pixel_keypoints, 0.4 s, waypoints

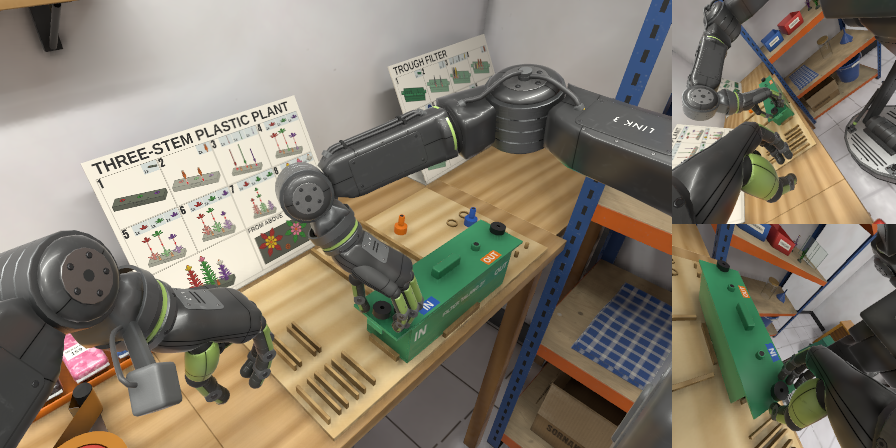R 67 122 674, 1 81 59, 98 12 -18, 34, tips 15 22 125, 21 71 126, 4 72 125, -13 72 122, -28 74 109. L -103 163 474, 1 80 59, -73 41 -54, 20, tips 15 -30 124, 24 -64 126, 6 -65 126, -10 -40 66, -21 -39 60. Base. Camera 614, 0 -80 -60

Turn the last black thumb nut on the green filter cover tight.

R548526501524619500564622507t500500500m500500500r500500500l500499500 L383610501386748504415718498t500500500i500501500m500500500r500500500l500500500 B500500500
